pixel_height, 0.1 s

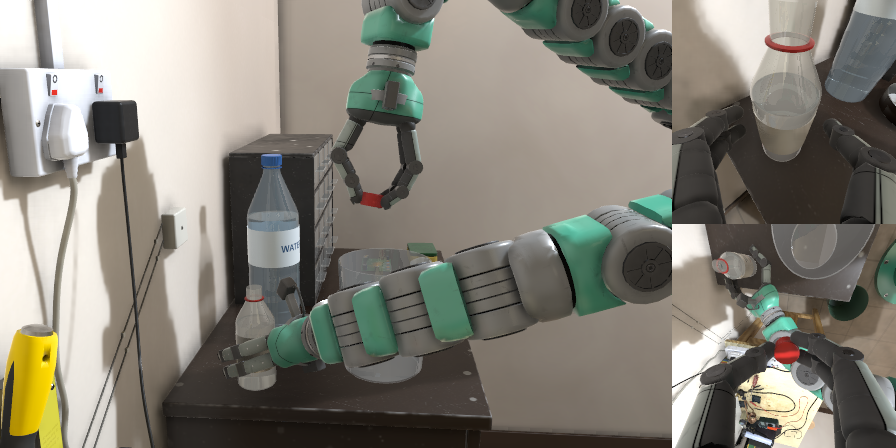R 43 139 737, -15 98 -16, 98 16 6, 16, tips 0 -17 145, 12 15 146, -12 19 146. L -110 383 807, -60 45 66, 74 0 68, 88, tips 0 53 146, 12 -52 147, -12 -51 147. Camera 435, 0 23 97, 100 0 0

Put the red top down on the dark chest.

R371195294500501500485t500518492i500488496m500483493 L258351052500500500501t500501500i500500500m500500500
